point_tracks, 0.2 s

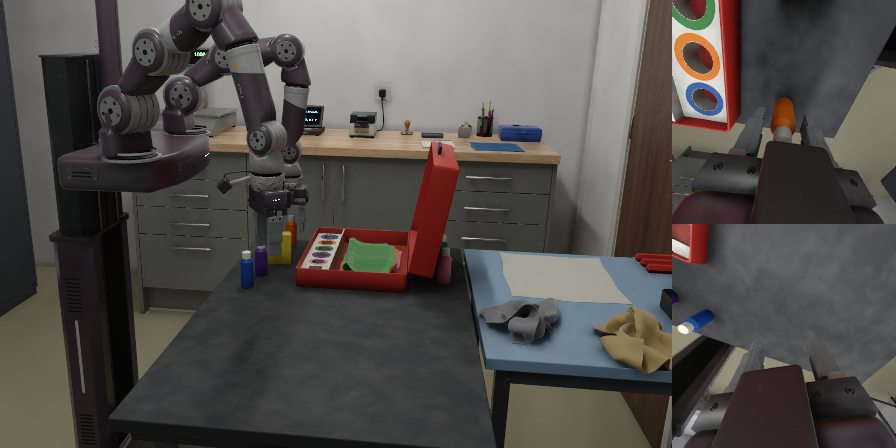R -142 43 1344, -2 96 28, 46 26 -85, 61. L -131 9 1876, -1 96 28, -99 -4 12, 51. Base. Camera 586, 1 -96 -28
0: (266.4, 187.7, 1.310)
1: (259.8, 238.2, 1.378)
2: (274.4, 249.4, 1.309)
10: (289.6, 185.7, 1.842)
11: (278.2, 225.5, 1.880)
12: (302.0, 226.5, 1.871)
base: (0.000, 0.000, 0.000)

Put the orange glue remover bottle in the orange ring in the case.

0: (266.5, 187.7, 1.310)
1: (259.9, 238.3, 1.378)
2: (274.5, 249.5, 1.309)
10: (289.8, 185.7, 1.842)
11: (278.7, 225.4, 1.879)
12: (301.8, 226.4, 1.871)
